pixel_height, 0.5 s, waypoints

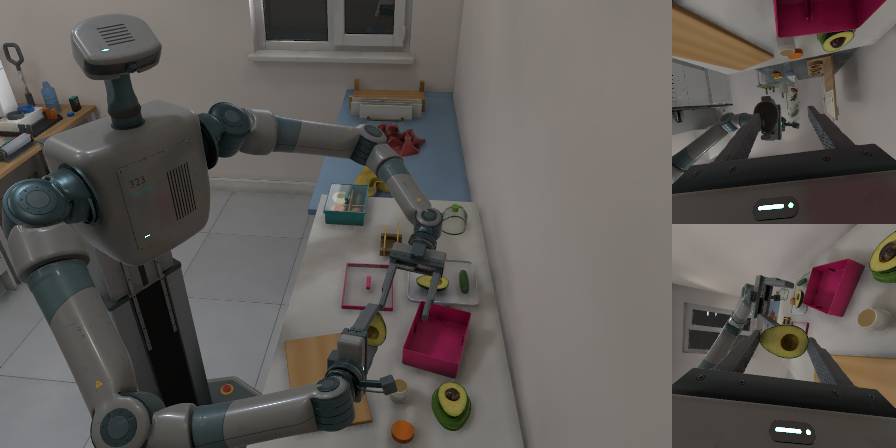R 63 796 785, 32 25 91, -2 97 -26, 87. L 139 802 854, -33 26 -91, 94 3 -33, 87. Base. Camera 989, -1 56 83, 100 2 0

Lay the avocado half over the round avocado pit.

R384322209530502498498 L392301201470500507500 B500500500
